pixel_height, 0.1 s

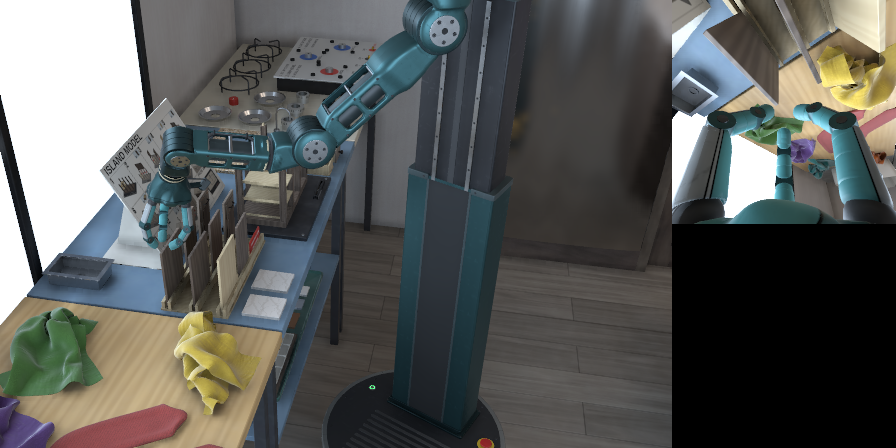R -359 927 1368, -18 96 -22, 28 -16 -95, 28, tips 0 -22 152, 19 11 152, -19 11 152. Base. Camera 1120, 1 54 84, 100 -1 0

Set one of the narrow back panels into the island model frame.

R168227189508498494501t500500500i500500500m500500500 B500500500
